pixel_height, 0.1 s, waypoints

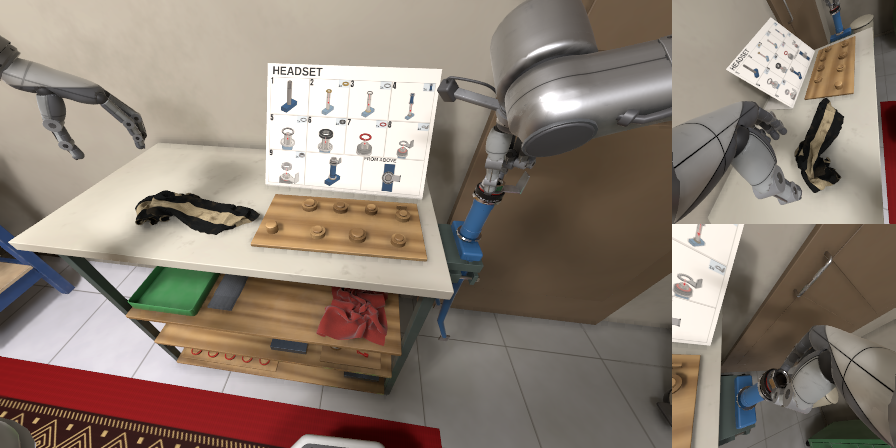R 281 243 384, 8 100 -2, 71 -4 71, 15, tips 15 28 134, 16 72 135, 7 47 74, -11 44 66. L -434 215 458, 0 100 0, -82 0 -57, 81, tips 11 -2 134, 25 -100 136, 7 -100 135, -11 -100 131. Base. Head 5 42. Camera 391, 0 67 74, 100 0 0

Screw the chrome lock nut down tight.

R494179149499554498486t503530489i505472489m500501495r500501496 L107146177500500500499t500501500i500500500m500500500r500500500 B500500500 E502498
